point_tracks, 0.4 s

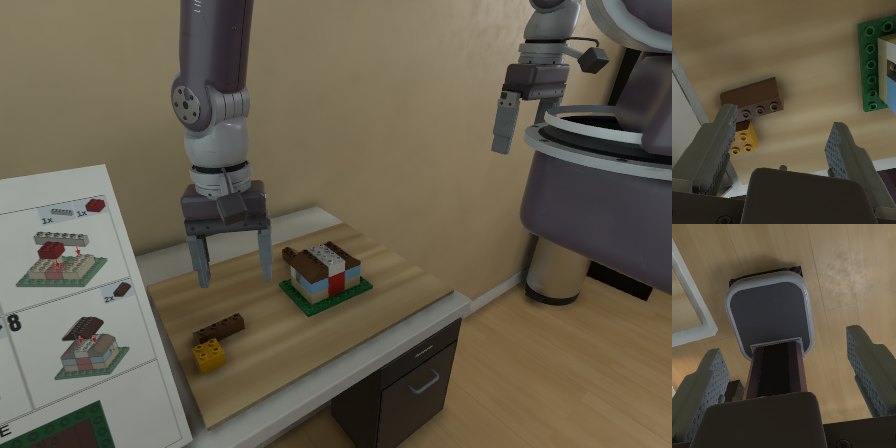R 318 -141 617, -1 89 45, 86 -22 45, 94. L -136 65 490, 0 89 45, 98 -8 17, 72. Base. Camera 379, 1 -89 -45
0: (538.5, 64.7, 0.563)
1: (498.3, 144.9, 0.591)
2: (540.1, 137.1, 0.643)
10: (223.3, 188.7, 0.436)
11: (269.3, 267.5, 0.498)
12: (200.3, 274.5, 0.483)
base: (0.000, 0.000, 0.000)

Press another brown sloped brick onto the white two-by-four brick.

0: (538.0, 64.7, 0.563)
1: (498.0, 145.0, 0.591)
2: (539.8, 137.2, 0.643)
10: (200.1, 219.5, 0.434)
11: (245.6, 286.7, 0.512)
12: (179.7, 312.9, 0.462)
